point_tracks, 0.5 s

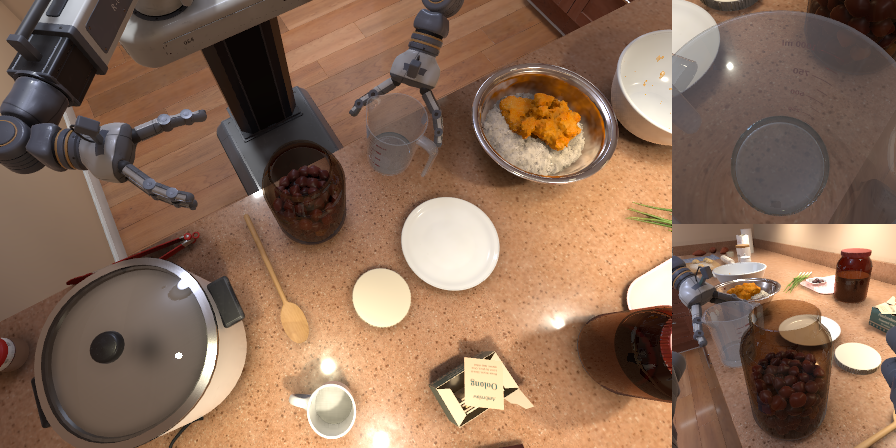R -224 -104 565, 99 4 14, 1 94 -33, 126, tips 0 -75 146, 12 74 147, -12 74 147. L 120 -194 748, -28 87 41, -91 -38 17, 126, tips 0 92 135, 12 -90 136, -12 -90 136. Camera 749, -3 -33 -94
0: (106.5, 150.6, 0.548)
1: (195.8, 115.8, 0.589)
2: (184.2, 199.3, 0.540)
3: (0.000, -0.075, 0.146)
4: (0.012, 0.074, 0.147)
5: (-0.012, 0.074, 0.147)
10: (415.9, 67.0, 0.698)
11: (360.9, 116.3, 0.760)
12: (428.0, 140.2, 0.736)
13: (0.000, 0.092, 0.135)
14: (0.012, -0.090, 0.136)
15: (-0.012, -0.090, 0.136)

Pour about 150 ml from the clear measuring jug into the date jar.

10: (415.6, 68.9, 0.703)
11: (361.1, 117.9, 0.764)
12: (427.8, 141.6, 0.740)
14: (0.012, -0.091, 0.136)
15: (-0.012, -0.091, 0.136)
